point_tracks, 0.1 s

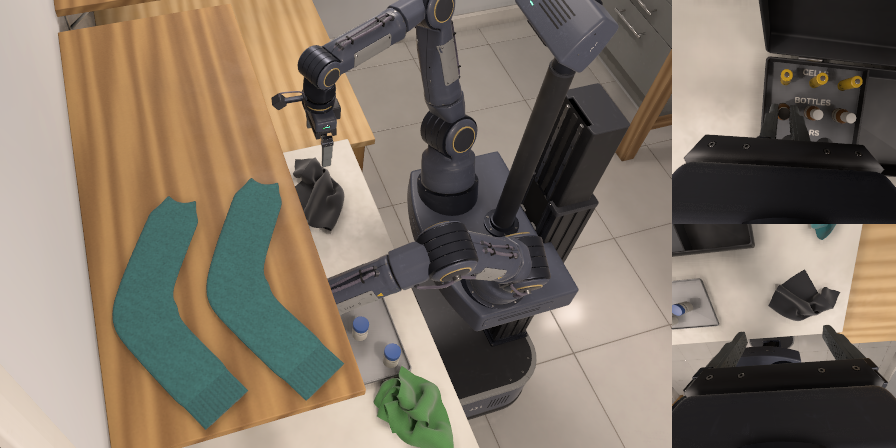R -39 -186 1567, -3 57 82, -30 -79 54, 110. L -172 306 1463, -41 62 67, -31 -79 54, 16. Base. Camera 1466, 3 -57 -82
0: (318.1, 103.1, 1.469)
1: (326.1, 162.2, 1.532)
2: (309.6, 120.6, 1.602)
10: (273.5, 339.0, 1.383)
11: (251.5, 360.2, 1.473)
12: (255.6, 375.3, 1.454)
base: (0.000, 0.000, 0.000)

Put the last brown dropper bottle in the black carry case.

0: (318.1, 103.1, 1.469)
1: (326.0, 162.2, 1.532)
2: (309.5, 120.6, 1.602)
10: (273.7, 340.0, 1.387)
11: (252.5, 364.3, 1.473)
12: (254.8, 372.9, 1.462)
